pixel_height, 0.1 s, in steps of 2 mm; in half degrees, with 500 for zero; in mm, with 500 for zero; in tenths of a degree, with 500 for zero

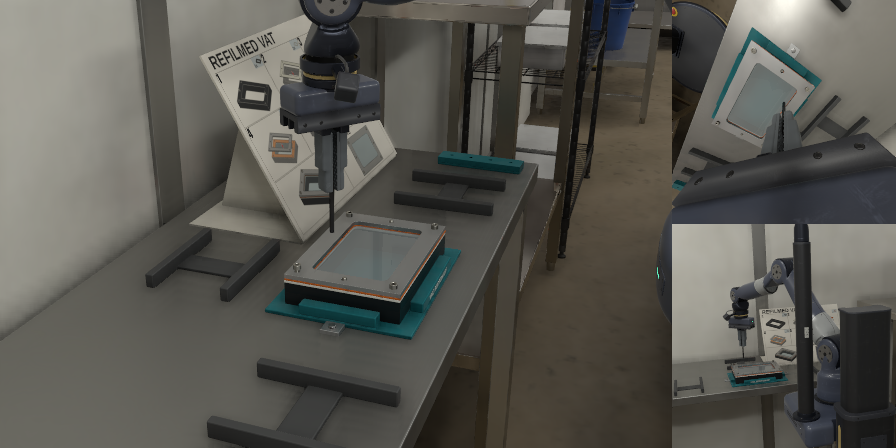R -9 365 960, 0 100 0, -87 0 -50, 4. Base. Camera 1382, 0 40 91, 100 1 0

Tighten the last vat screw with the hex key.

R316186507500449500496 B500500500
